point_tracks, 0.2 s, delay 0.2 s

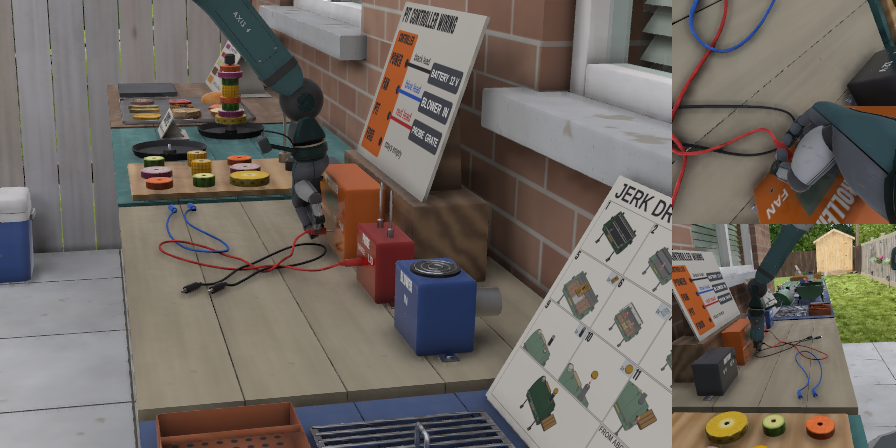R -29 21 1743, 30 90 -31, -17 37 91, 1, tips 17 35 106, 19 55 108, 7 46 62. Base. Camera 514, 1 -96 -26
0: (297.9, 173.8, 1.781)
1: (318.9, 233.1, 1.734)
2: (317.1, 237.5, 1.753)
3: (0.017, 0.035, 0.106)
4: (0.019, 0.055, 0.108)
5: (0.007, 0.046, 0.062)
base: (0.000, 0.000, 0.000)

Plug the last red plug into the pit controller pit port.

0: (300.1, 173.5, 1.782)
1: (321.3, 232.8, 1.735)
2: (319.5, 237.1, 1.754)
3: (0.019, 0.042, 0.103)
4: (0.021, 0.046, 0.102)
